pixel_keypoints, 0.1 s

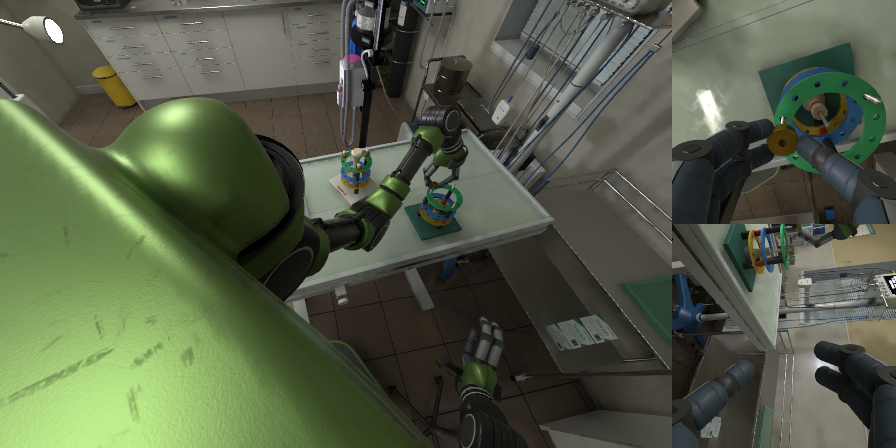R 341 251 570, 46 -64 62, 8 -67 -74, 49, tips 0 -34 145, 12 33 146, -12 33 146. L 337 -137 819, -3 57 82, 99 12 -4, 17, tips 0 18 145, 12 -17 146, -12 -15 147. Base. Head 52 57. Camera 812, 0 -55 -84

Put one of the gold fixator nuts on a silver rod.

R637737500t500500500i500500500m500500500 L612398506600440505594439505t500496499i500504498m500503499 B500500500
